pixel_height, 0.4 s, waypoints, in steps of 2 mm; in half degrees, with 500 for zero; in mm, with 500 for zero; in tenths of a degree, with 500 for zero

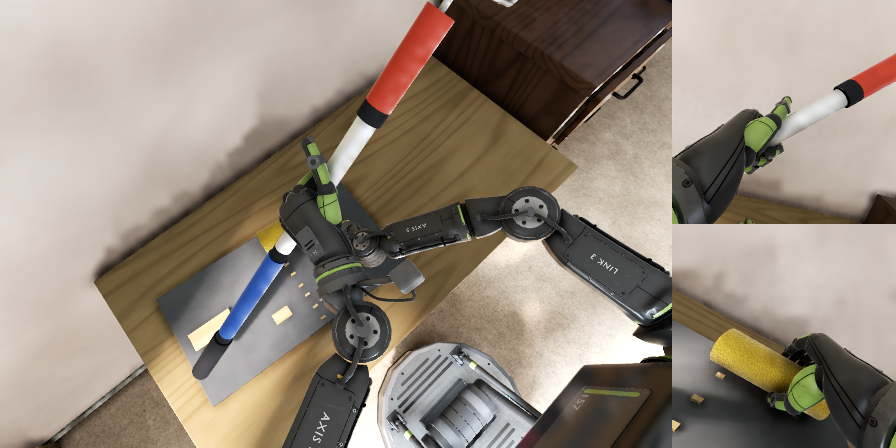R -91 808 342, -44 87 24, -55 -47 69, 54, tips 16 13 124, 21 83 125, 3 82 125, -13 81 121, -27 87 110. L -12 426 260, 21 29 93, 82 47 -33, 0, tips 64 -97 78, 21 -32 68, 5 -31 58, -11 -30 51, -28 -39 66. Base. Camera 1668, 0 92 38, 100 0 0

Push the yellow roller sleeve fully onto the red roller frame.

R306206463510494498485t501536490i500479497m500488498r500496499l499502499 L328167621499500501500t500502502i500499495m500496499r500499498l499499497 B500500500
